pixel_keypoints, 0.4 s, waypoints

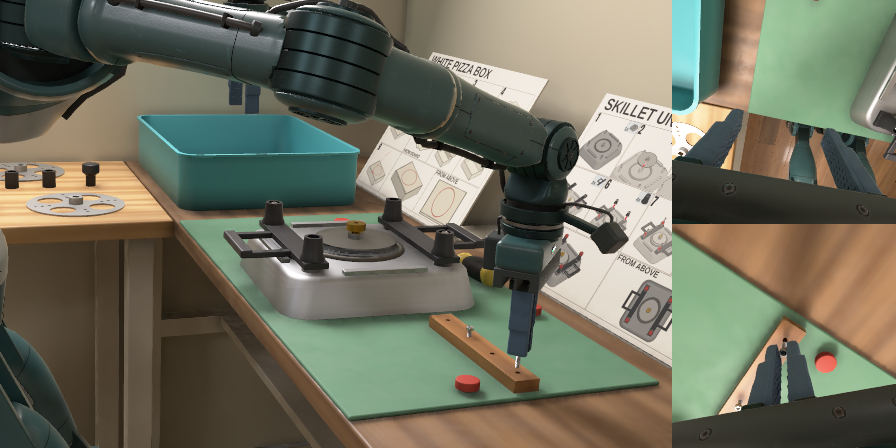R 196 125 1092, -5 96 26, -39 22 -90, 8. L -144 -191 1606, -5 97 25, 36 25 -90, 80. Base. Camera 1241, 6 -97 -25

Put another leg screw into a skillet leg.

R596378563587530558589538564 L409200500 B500500500
